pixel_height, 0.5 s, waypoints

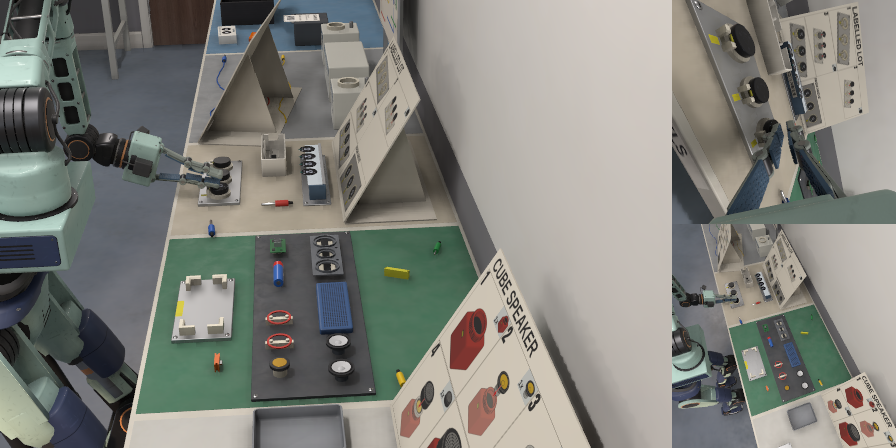R -283 851 1832, 94 34 6, 34 -94 1, 12. Base. Camera 894, -1 47 88, 100 2 0

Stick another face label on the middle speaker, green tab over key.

R216171055500500500501 B500500500
